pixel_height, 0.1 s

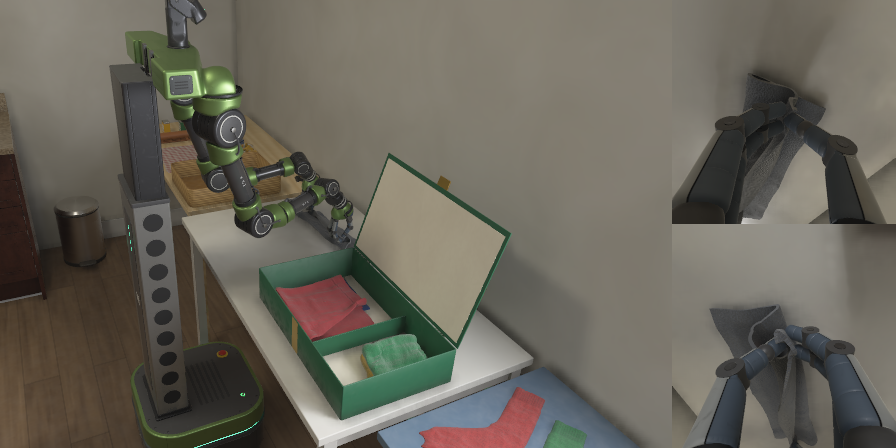R 72 1132 2014, 1 100 0, -90 0 -44, 1, tips 0 -5 145, 12 10 148, -12 15 144. L -59 1139 2278, -1 100 0, 66 0 75, 0, tips 0 9 145, 12 -6 146, -12 -6 146. Base. Camera 1185, 2 47 88, 100 -5 0

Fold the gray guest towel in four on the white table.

R342238042500500500499t500530481i500473486m500484493 L310208038500500500500t500471482i500522488m500523488 B500500500
